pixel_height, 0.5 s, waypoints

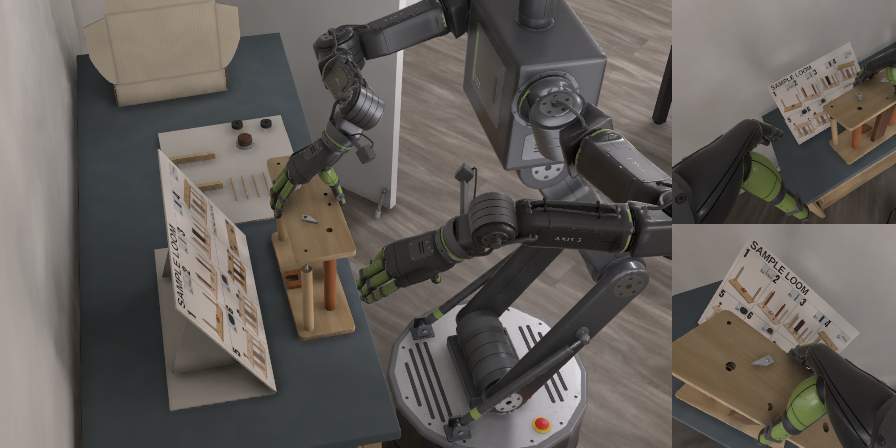R -54 1203 1349, 1 100 -2, -97 1 -24, 96, tips 15 -13 122, 21 110 122, 4 107 125, -13 108 121, -27 100 105. L 98 1111 1070, -9 96 26, 99 7 11, 96, tips 15 12 123, 21 -106 124, 4 -106 125, -13 -107 122, -28 -104 102. Base. Camera 1410, 0 68 73, 100 0 0

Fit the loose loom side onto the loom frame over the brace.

R309209198500500500496t495518502i500485505m500487501r501488503l499502498 L399278300 B500500500
